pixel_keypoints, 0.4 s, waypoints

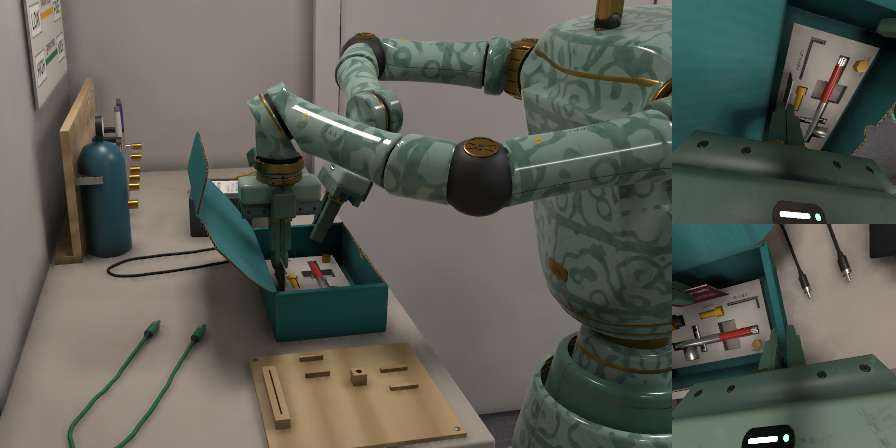R -30 13 1200, -43 88 21, -23 -33 91, 9. L -81 51 1070, -2 94 34, 97 -6 23, 0. Base. Camera 483, 2 -94 -34

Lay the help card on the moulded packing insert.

R512412500481514504479508497 L443443503 B500500500
